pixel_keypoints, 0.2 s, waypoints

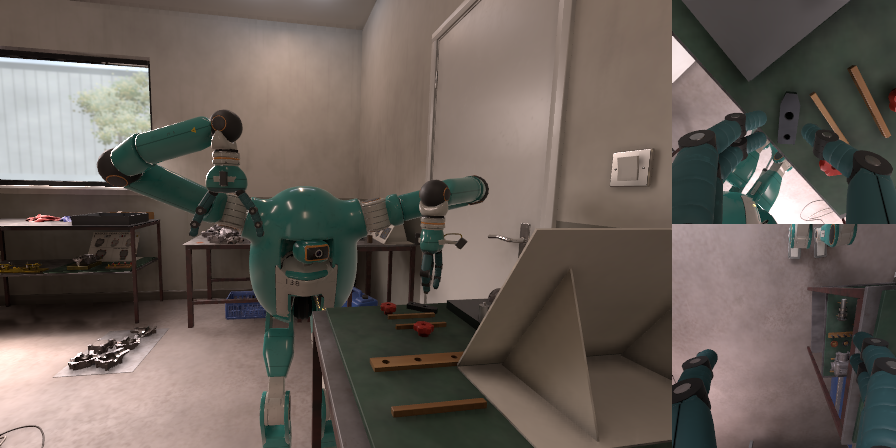R -251 14 730, -2 99 10, 99 0 15, 126, tips 0 -75 146, 12 74 147, -12 74 147. L 242 157 816, -2 99 11, -50 9 -86, 33, tips 0 26 145, 12 -25 147, -12 -25 147. Base. Camera 1178, 2 -99 -10

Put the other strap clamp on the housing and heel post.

R391430500 L588530507582602503589593510t500499500i500500500m500500500 B500500500
